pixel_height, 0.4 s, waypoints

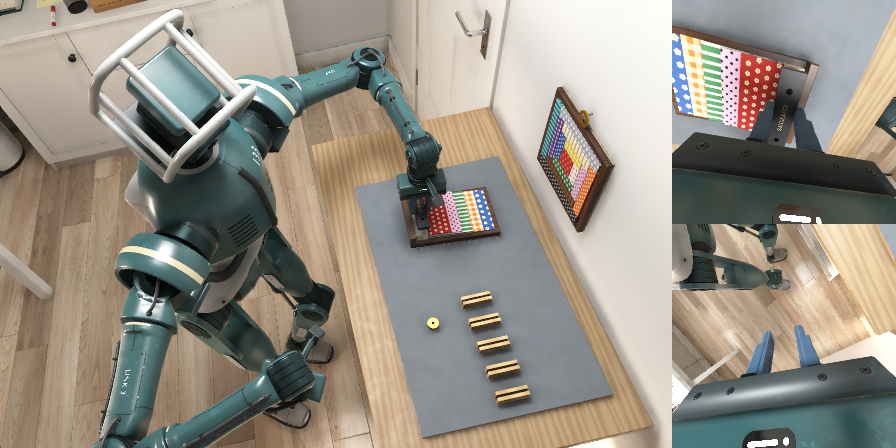R -194 1017 337, -16 96 25, 95 22 -22, 30. L 88 1140 819, -1 100 0, -99 -1 -11, 29. Base. Camera 1237, -9 82 57, 99 11 0

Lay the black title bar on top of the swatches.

R293384221 L418209088500500500471 B500500500
